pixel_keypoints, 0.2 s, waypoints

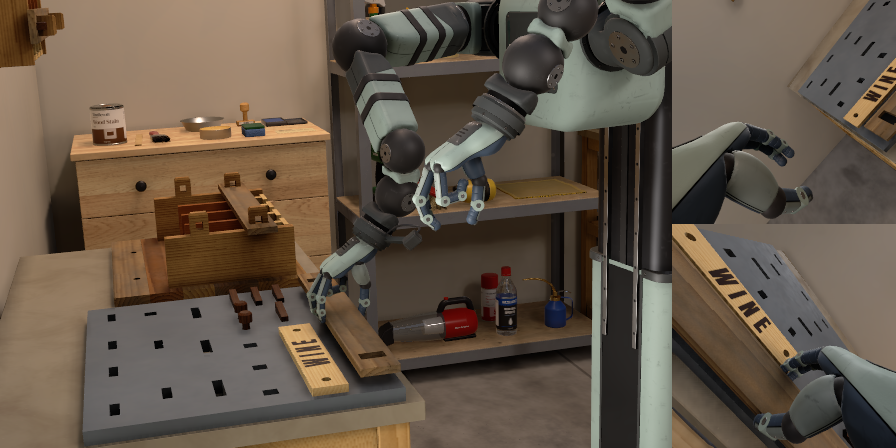R 13 138 1554, 5 97 23, -97 10 -20, 50, tips 13 13 105, 20 75 106, 5 76 105, -8 34 52. L 140 -8 1185, 5 97 23, 98 -9 20, 35, tips 13 -16 104, 20 -63 105, 5 -63 105, -8 -34 55. Base. Camera 540, -5 -97 -23

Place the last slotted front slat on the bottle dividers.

R504505498524612497490619499t502519496i499491500m500489498r500500498 L613340500635486500595491500t500500500i500500500m500501500r500500500
